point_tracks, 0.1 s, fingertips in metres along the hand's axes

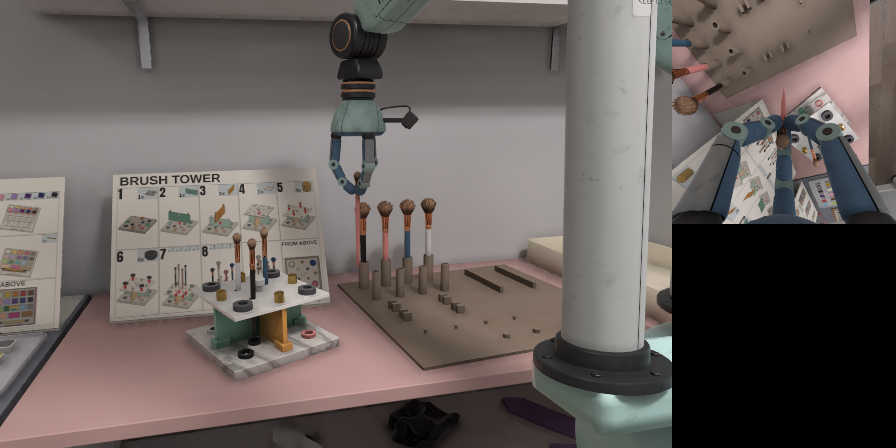R 39 -67 902, 1 98 20, -60 16 -78, 4, tips 0 -11 146, 8 4 147, -9 5 146. Base. Camera 369, -2 -98 -20
0: (357.0, 116.4, 0.878)
1: (360.5, 184.8, 0.911)
2: (353.0, 186.2, 0.893)
3 thumb: (0.000, -0.011, 0.146)
4 index: (0.008, 0.004, 0.147)
5 middle: (-0.009, 0.005, 0.146)
base: (0.000, 0.000, 0.000)

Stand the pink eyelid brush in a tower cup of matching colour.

0: (332.3, 114.3, 0.847)
1: (335.9, 185.3, 0.879)
2: (329.8, 186.6, 0.862)
3 thumb: (0.000, -0.003, 0.143)
4 index: (-0.002, -0.002, 0.141)
5 middle: (0.000, -0.001, 0.140)
